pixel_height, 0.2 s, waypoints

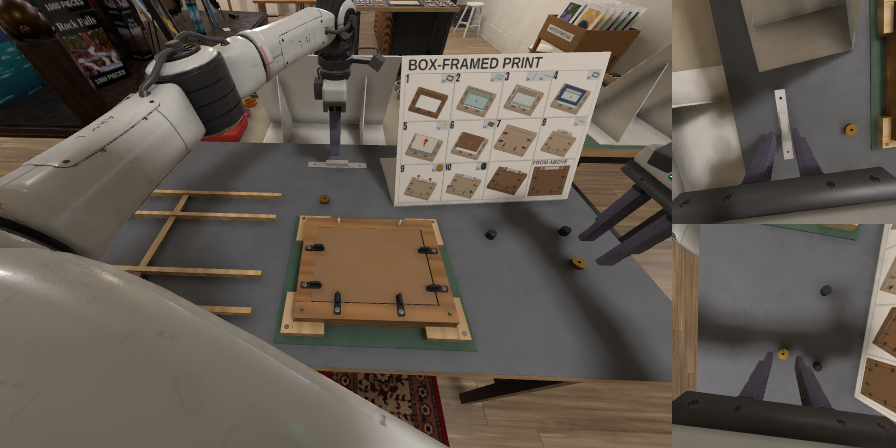R 465 359 248, 0 100 0, 4 0 100, 40. L -1 360 565, 0 100 0, -2 0 -100, 30. Base. Camera 421, 0 77 64, 100 0 0

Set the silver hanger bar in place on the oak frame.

R598246062 L335148054500501500500 B500500500
